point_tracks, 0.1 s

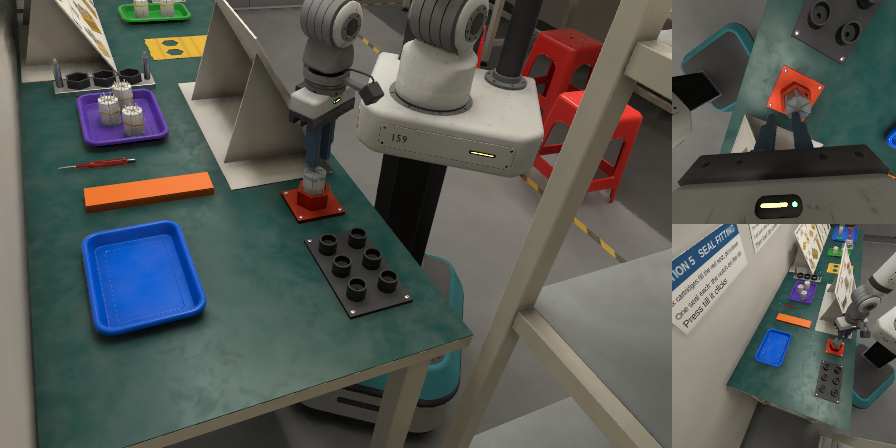R -29 -114 928, -10 78 62, -58 46 -67, 21. Camera 579, 10 -78 -62
0: (324.0, 86.1, 0.853)
1: (324.6, 149.1, 0.942)
2: (309.7, 158.7, 0.914)

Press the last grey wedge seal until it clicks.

0: (323.7, 90.5, 0.857)
1: (324.4, 152.8, 0.946)
2: (309.6, 162.4, 0.918)
